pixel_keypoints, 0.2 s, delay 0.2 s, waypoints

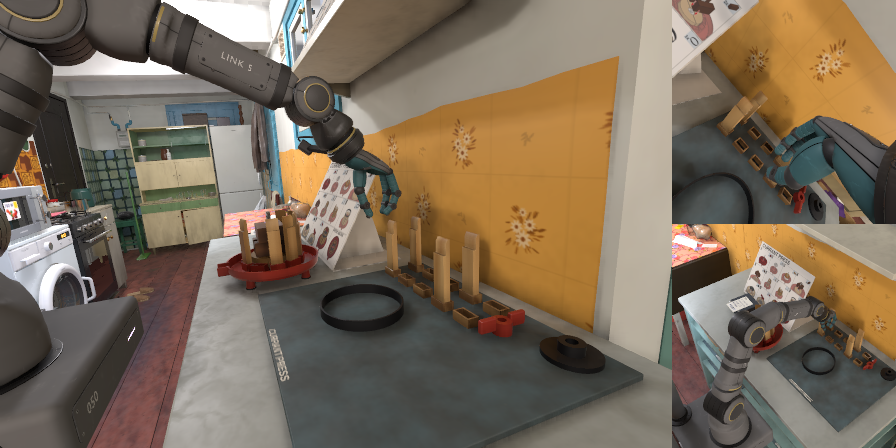R 73 -26 582, 12 97 23, 91 -20 36, 17, tips 12 24 105, 17 55 105, 3 54 105. Base. Camera 282, -8 -98 -20

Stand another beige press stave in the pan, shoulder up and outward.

R572374439566485440588479442t500500500i500500500m500500500 B500499500
